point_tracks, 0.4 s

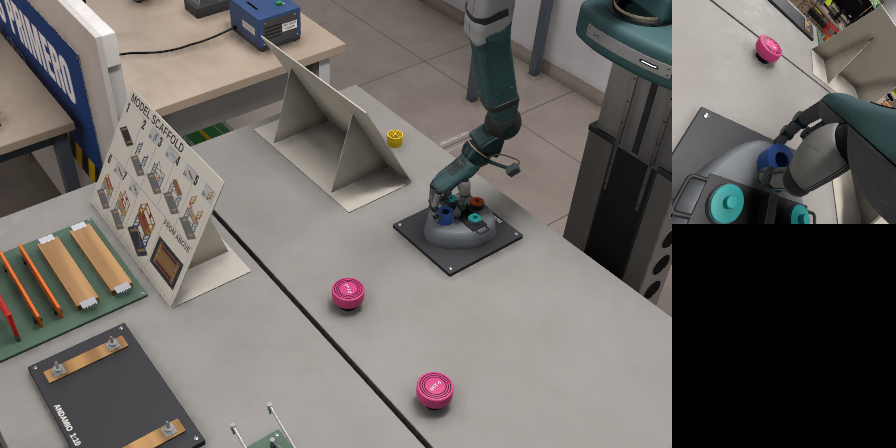R 242 -24 1833, 0 76 65, -95 19 -23, 18, tips 19 24 125, 21 68 125, 6 45 70. Base. Camera 1269, 0 -75 -66
0: (450.6, 168.2, 1.755)
1: (453.3, 210.2, 1.838)
2: (437.4, 213.5, 1.829)
3: (0.019, 0.024, 0.125)
4: (0.021, 0.068, 0.125)
5: (0.006, 0.045, 0.070)
base: (0.000, 0.000, 0.000)

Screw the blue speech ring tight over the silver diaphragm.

0: (450.6, 167.5, 1.757)
1: (455.0, 209.1, 1.841)
2: (436.1, 213.1, 1.831)
3: (0.018, 0.017, 0.124)
4: (0.014, 0.074, 0.125)
5: (0.006, 0.045, 0.069)
